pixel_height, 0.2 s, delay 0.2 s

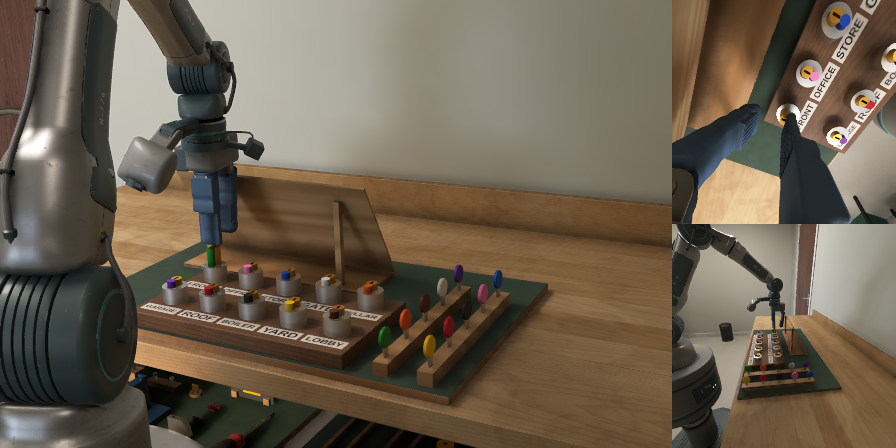R -202 396 1237, -1 100 0, -36 0 -93, 30. Camera 498, -1 30 95, 100 5 0

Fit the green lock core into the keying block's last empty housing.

R214248079500500500500
